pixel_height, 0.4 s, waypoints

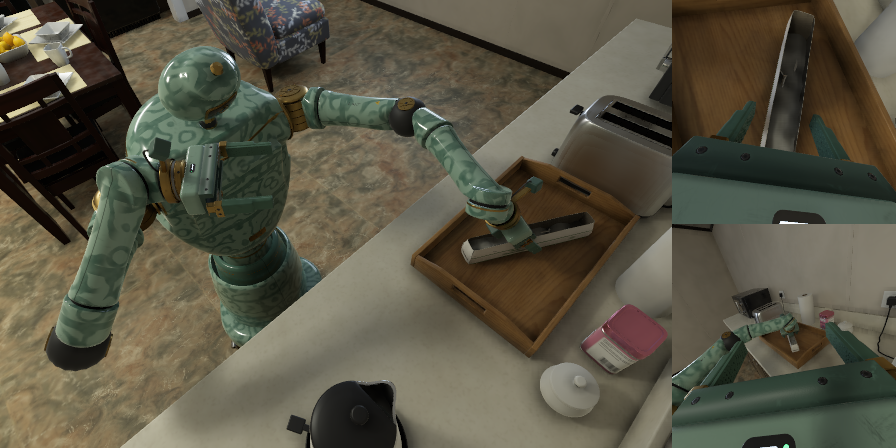R -141 427 435, 99 7 12, 12 1 -99, 110. L 394 747 523, 63 76 14, 22 -1 -97, 76. Camera 796, -5 79 61, 100 6 0

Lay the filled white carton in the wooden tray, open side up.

R263173369 L510209129500516500523
